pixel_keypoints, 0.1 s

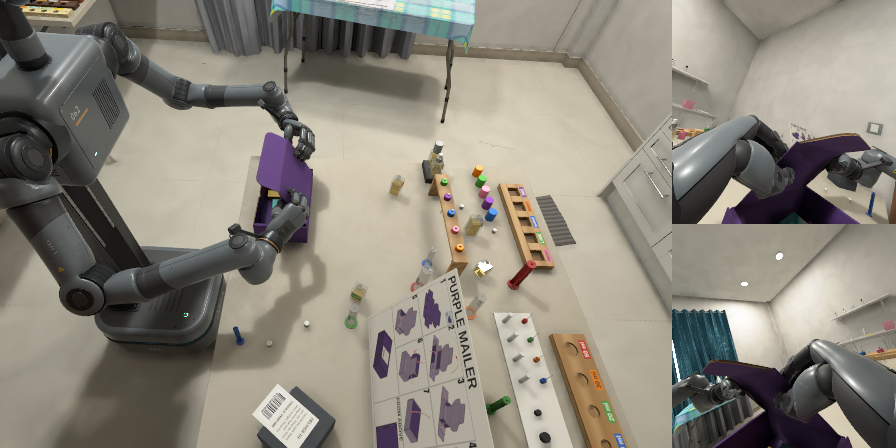R -127 -73 1023, -10 -58 81, 87 -45 -21, 4, tips 17 38 122, 25 59 124, 6 58 123, -13 56 120. L -122 -204 1126, -12 93 -33, -86 7 50, 5, tips 17 -38 122, 25 -60 124, 6 -60 123, -14 -57 120. Base. Camera 941, 6 -60 -80

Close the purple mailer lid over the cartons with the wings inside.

R446499505446463506450457507t500508497i500494498m500499499r500499500 L460347507452400506456398509t500494498i500507498m500502499r500502499 B500500500
